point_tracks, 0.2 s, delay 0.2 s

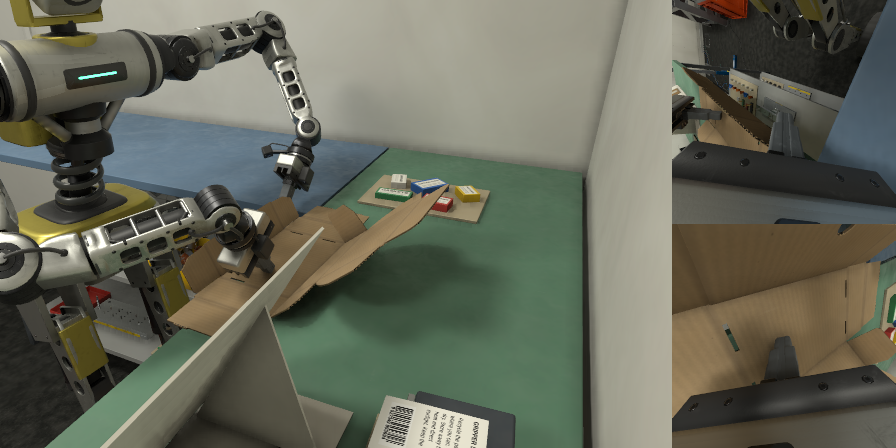R -133 81 965, 26 50 82, 36 -84 40, 0. L -130 -33 1190, -30 93 -22, 33 31 89, 0. Base. Camera 511, 0 -90 -44
0: (239.9, 235.0, 0.866)
1: (263.8, 269.7, 0.961)
2: (268.1, 260.5, 0.969)
10: (296.2, 163.2, 1.215)
11: (282.0, 210.4, 1.198)
12: (278.4, 207.5, 1.181)
base: (0.000, 0.000, 0.000)

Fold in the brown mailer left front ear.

0: (240.3, 238.9, 0.870)
1: (263.4, 273.8, 0.964)
2: (267.8, 264.8, 0.972)
10: (311.2, 155.2, 1.165)
11: (299.4, 205.7, 1.162)
12: (295.6, 203.8, 1.144)
